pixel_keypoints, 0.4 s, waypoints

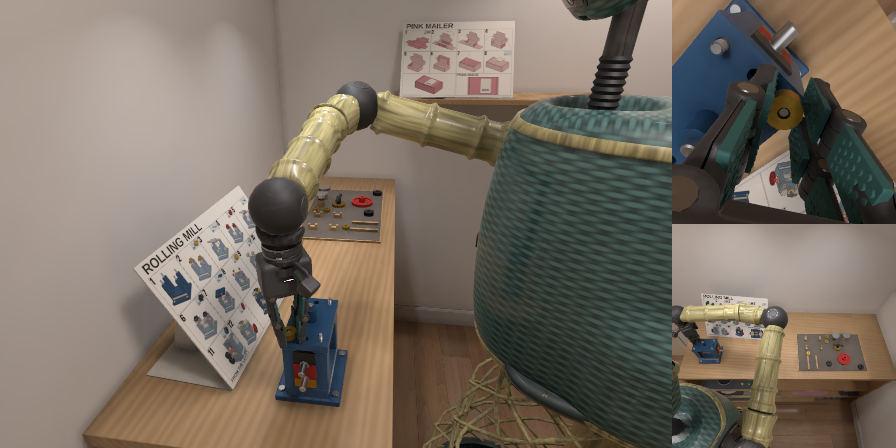R -82 181 675, 1 90 43, -93 17 -33, 21. Base. Camera 624, -1 -90 -44

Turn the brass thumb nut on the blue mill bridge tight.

R448566501460657482445649520 B500500500
